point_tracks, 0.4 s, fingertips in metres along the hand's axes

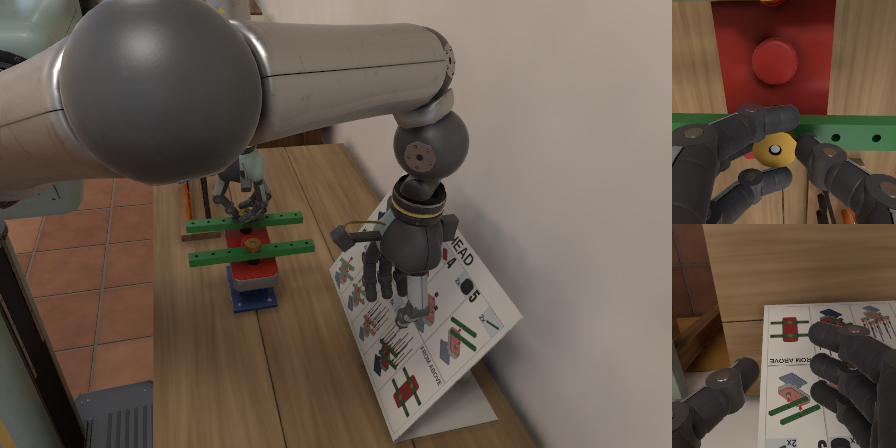R 78 103 647, -8 80 60, -30 -59 75, 34, tips 0 -26 145, 23 25 147, 0 26 147, -23 25 147. L -189 -24 994, -8 80 59, -98 5 -20, 23, tips 0 15 144, 23 0 140, 0 -25 147, -23 0 140. Base. Camera 746, 8 -80 -59
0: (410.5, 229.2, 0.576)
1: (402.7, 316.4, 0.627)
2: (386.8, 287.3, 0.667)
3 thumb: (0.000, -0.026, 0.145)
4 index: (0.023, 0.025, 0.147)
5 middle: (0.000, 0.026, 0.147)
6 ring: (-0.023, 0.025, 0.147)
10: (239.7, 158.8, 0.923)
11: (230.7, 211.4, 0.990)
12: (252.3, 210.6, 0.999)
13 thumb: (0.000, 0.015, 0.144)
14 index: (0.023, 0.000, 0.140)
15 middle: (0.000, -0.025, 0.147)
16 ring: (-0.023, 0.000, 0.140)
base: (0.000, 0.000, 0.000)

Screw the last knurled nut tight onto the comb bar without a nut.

0: (410.4, 229.1, 0.576)
1: (402.7, 316.5, 0.627)
2: (386.7, 287.3, 0.667)
4 index: (0.023, 0.026, 0.147)
6 ring: (-0.023, 0.024, 0.147)
10: (242.8, 157.7, 0.925)
11: (232.7, 210.4, 0.991)
12: (255.8, 209.3, 1.001)
13 thumb: (0.000, 0.017, 0.144)
14 index: (0.023, -0.002, 0.140)
15 middle: (0.000, -0.028, 0.147)
16 ring: (-0.023, -0.001, 0.140)
